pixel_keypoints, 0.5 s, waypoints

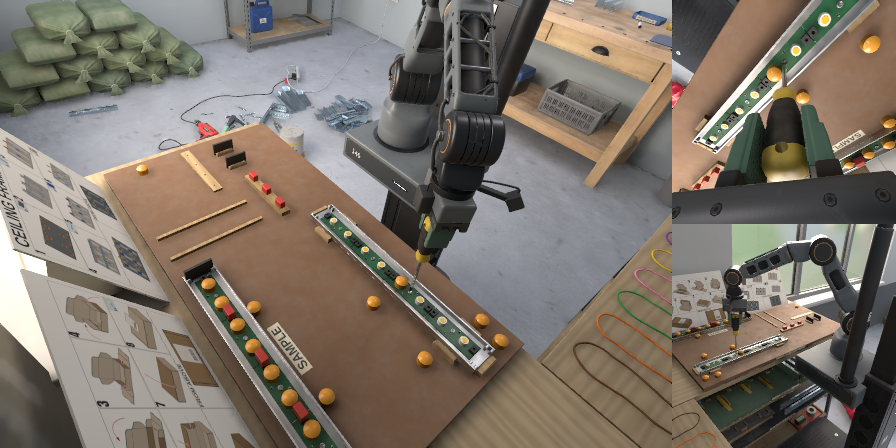R 169 14 673, -9 70 71, 6 71 -70, 31. Base. Camera 680, 9 -70 -71

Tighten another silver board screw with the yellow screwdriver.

R615434512583507490606520530 B500500500
